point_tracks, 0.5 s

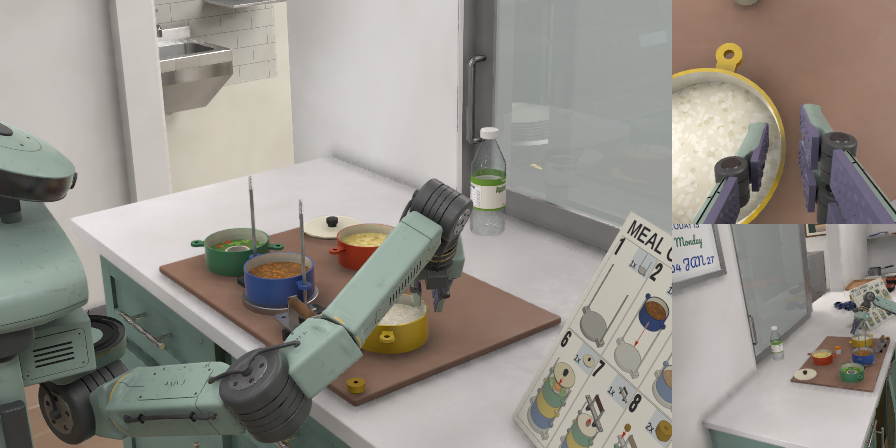R 147 115 1649, -1 55 83, 100 -6 5, 21. Base. Camera 1819, -3 -93 -36
0: (432.7, 255.4, 1.549)
1: (413.6, 295.3, 1.648)
2: (438.9, 293.8, 1.650)
base: (0.000, 0.000, 0.000)

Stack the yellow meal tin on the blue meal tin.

0: (432.8, 266.5, 1.555)
1: (413.8, 305.6, 1.654)
2: (439.0, 304.1, 1.656)
